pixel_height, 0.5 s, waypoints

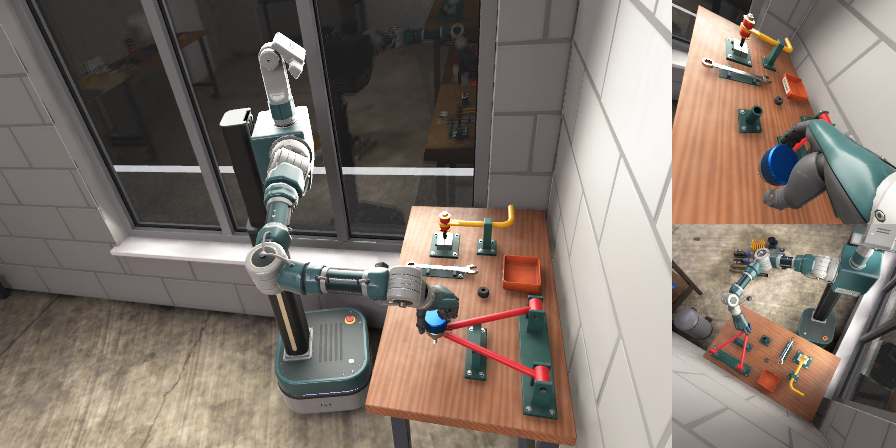R 119 899 802, -2 100 0, 80 1 59, 72, tips 15 4 125, 23 90 126, 7 91 125, -10 40 66, -21 39 59. Base. Camera 1010, -8 58 81, 99 14 0

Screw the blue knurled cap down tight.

R434319113501387500495t500505500i500497500m500497500r500500499l500500500 B500500500
